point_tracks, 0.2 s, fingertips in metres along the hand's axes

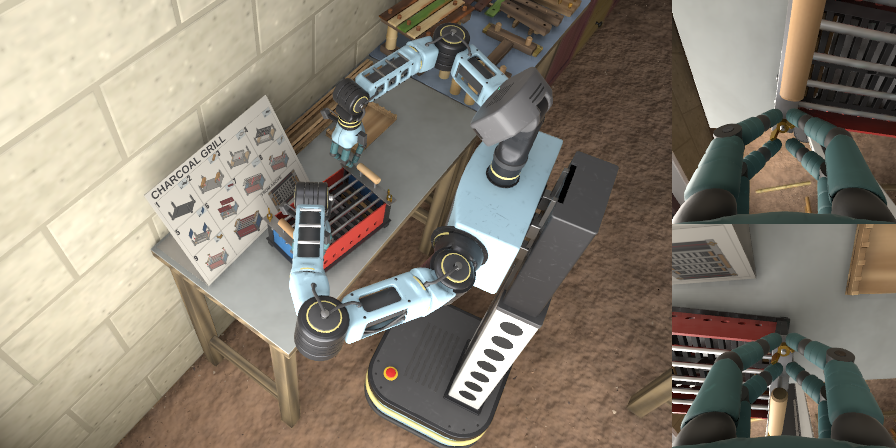R 31 -178 1588, -2 56 83, 65 -62 44, 3, tips 19 -10 131, 19 10 131, -19 10 131, -19 -9 131. L -58 69 1418, -3 57 82, 63 -63 46, 3, tips 19 10 131, 19 -9 131, -19 -10 131, -19 10 131. Base. Camera 2157, 3 -56 -83
0: (348.4, 125.3, 1.489)
1: (343.7, 159.1, 1.583)
2: (349.1, 154.2, 1.593)
3 thumb: (0.019, -0.010, 0.131)
4 index: (0.019, 0.010, 0.131)
5 middle: (-0.019, 0.010, 0.131)
6 ring: (-0.019, -0.009, 0.131)
10: (310.8, 223.6, 1.319)
11: (314.1, 248.8, 1.423)
12: (307.9, 255.1, 1.413)
13 thumb: (0.019, 0.010, 0.131)
14 index: (0.019, -0.009, 0.131)
15 middle: (-0.019, -0.010, 0.131)
16 ring: (-0.019, 0.010, 0.131)
base: (0.000, 0.000, 0.000)

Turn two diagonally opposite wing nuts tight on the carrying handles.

0: (348.4, 125.6, 1.489)
1: (342.1, 157.2, 1.587)
2: (350.7, 156.5, 1.589)
3 thumb: (0.019, -0.009, 0.131)
4 index: (0.019, 0.011, 0.131)
6 ring: (-0.019, -0.011, 0.131)
10: (310.8, 223.4, 1.319)
11: (315.8, 251.1, 1.419)
12: (306.0, 252.2, 1.416)
14 index: (0.019, -0.010, 0.131)
